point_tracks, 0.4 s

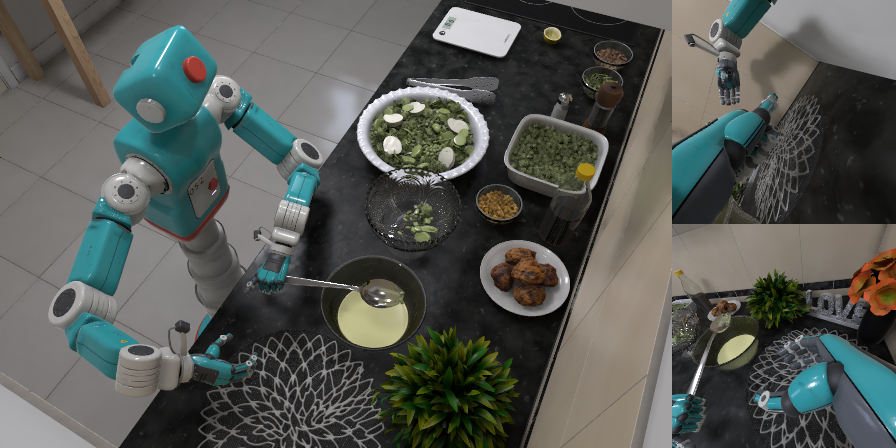R -154 200 891, 43 -34 83, 79 58 -17, 41, tips 10 6 82, 14 56 82, 3 56 82, -8 56 81, -18 58 72. L -134 144 1083, -6 88 47, 38 -42 83, 0, tips 36 -66 51, 16 -31 37, 3 -30 36, -9 -28 32, -20 -28 31. Camera 1936, -4 -58 -82
0: (190.9, 391.2, 0.791)
1: (225.1, 335.2, 0.896)
2: (253.9, 358.7, 0.885)
3: (0.010, 0.006, 0.082)
4: (0.014, 0.056, 0.082)
5: (0.003, 0.056, 0.082)
6: (-0.008, 0.056, 0.081)
7: (-0.018, 0.058, 0.072)
10: (266.8, 243.5, 1.026)
11: (269.1, 293.5, 1.091)
12: (264.2, 298.9, 1.075)
13: (0.036, -0.066, 0.051)
14: (0.016, -0.031, 0.037)
15: (0.003, -0.030, 0.036)
16: (-0.009, -0.028, 0.032)
17: (-0.020, -0.028, 0.031)

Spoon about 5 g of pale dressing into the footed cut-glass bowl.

0: (190.9, 391.2, 0.791)
1: (225.0, 335.2, 0.896)
2: (254.0, 358.7, 0.885)
3: (0.010, 0.005, 0.082)
4: (0.014, 0.055, 0.083)
10: (266.6, 243.4, 1.026)
11: (269.1, 293.4, 1.091)
12: (264.2, 298.8, 1.074)
13: (0.035, -0.066, 0.052)
14: (0.016, -0.034, 0.036)
15: (0.003, -0.033, 0.034)
16: (-0.009, -0.031, 0.030)
17: (-0.020, -0.030, 0.030)
